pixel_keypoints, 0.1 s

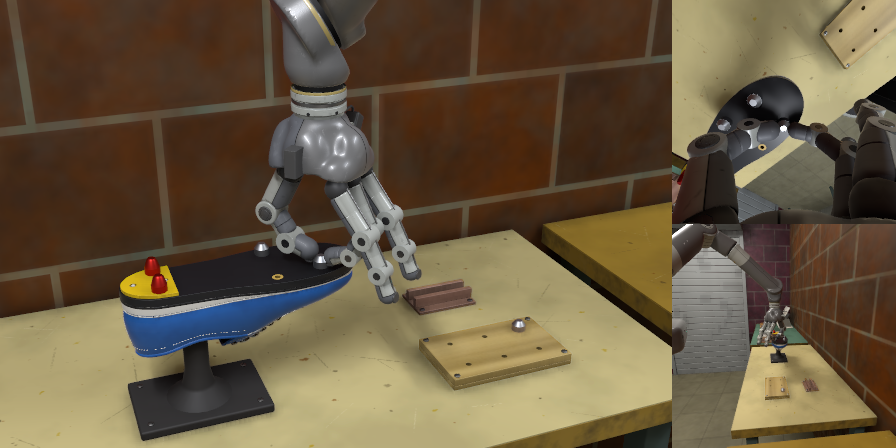R -17 40 1014, 1 91 41, 88 18 -43, 9, tips 0 -18 159, 30 99 175, 0 15 161, -30 98 175. Base. Camera 626, -1 -91 -41

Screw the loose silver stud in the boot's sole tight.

R483405500476549497493552503t500511493i500499500m500481489r500499500 B500500500
